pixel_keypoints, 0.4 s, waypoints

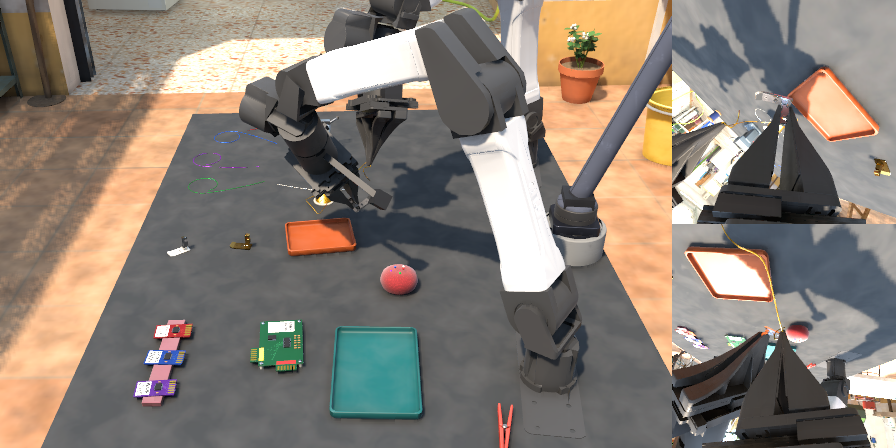R 54 -106 1194, -3 100 4, 95 2 32, 0. L 25 -35 1143, 26 37 89, -75 65 -6, 7. Camera 1455, -3 -85 -52

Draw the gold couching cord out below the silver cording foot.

R535278492527390494538391497 L483406531512457524523443521
